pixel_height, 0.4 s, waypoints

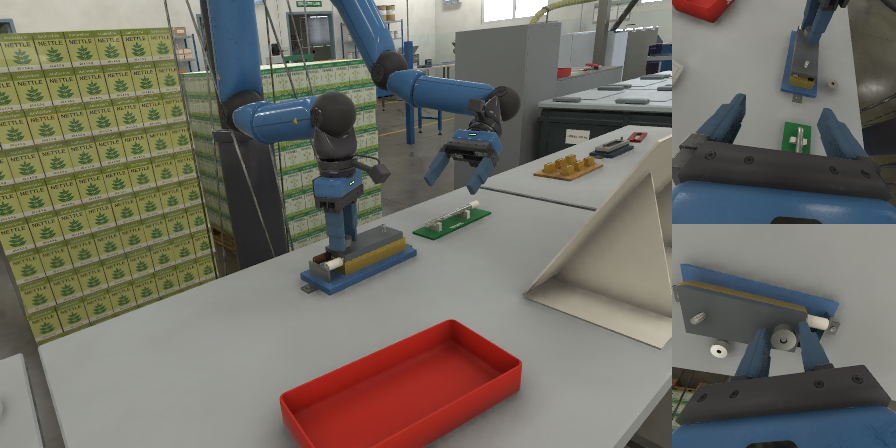R -13 320 767, 0 100 0, -47 0 -88, 39. L 213 266 897, -62 59 -52, -65 0 76, 94. Base. Camera 390, -3 35 94, 100 8 0

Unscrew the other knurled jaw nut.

R343238070500524500481 L450181124 B500500500
